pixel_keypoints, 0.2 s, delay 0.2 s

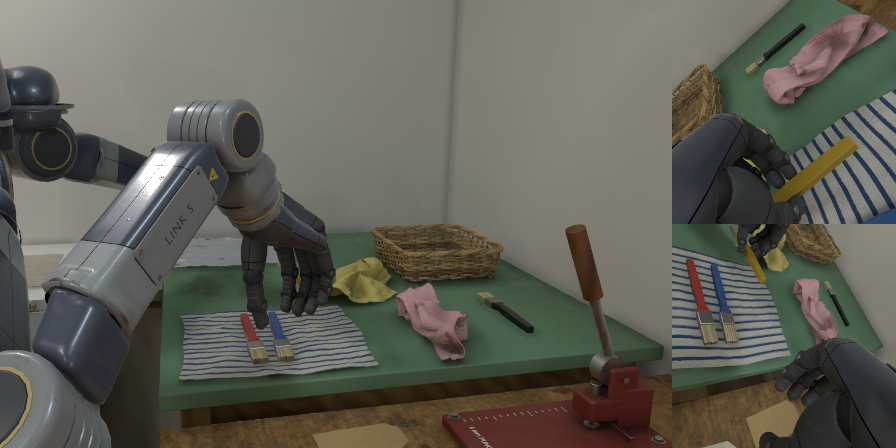R -69 98 731, -2 98 22, 51 -18 84, 40, tips 15 20 124, 21 75 126, 4 74 125, -13 75 122, -27 77 109. L -57 81 1045, -2 98 21, -97 4 -25, 15, tips 15 -30 124, 20 -61 125, 4 -60 126, -13 -60 121, -28 -56 109. Base. Camera 385, 2 -98 -21

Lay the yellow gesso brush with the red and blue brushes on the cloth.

R440473499423638497455614502t500500500i500500500m500500500r500500500l500500500 L466494445459606448472605445t500485495i500508497m500506498r500501500l500500500 B500500500
